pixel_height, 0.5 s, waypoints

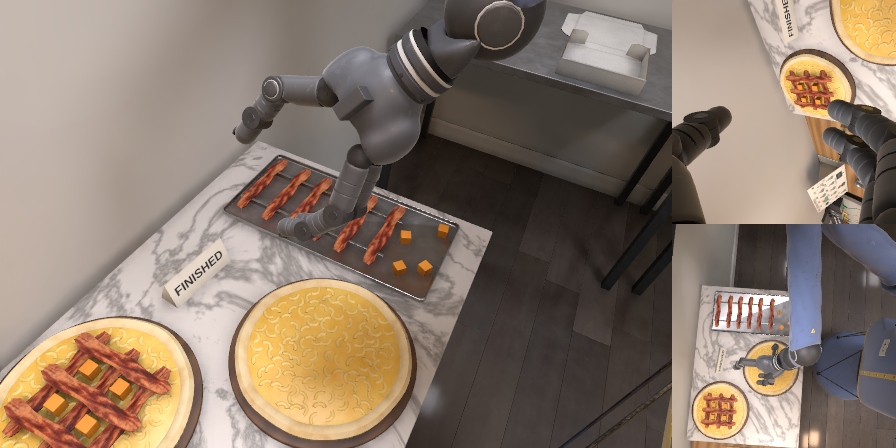R -41 345 395, -67 74 3, 53 50 -69, 93, tips 0 -64 177, 15 52 178, -15 52 178. Base. Camera 702, 5 72 69, 100 -6 0

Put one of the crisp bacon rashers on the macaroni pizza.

R325162329421569490462t500519500i500478500m500478500 B500500500
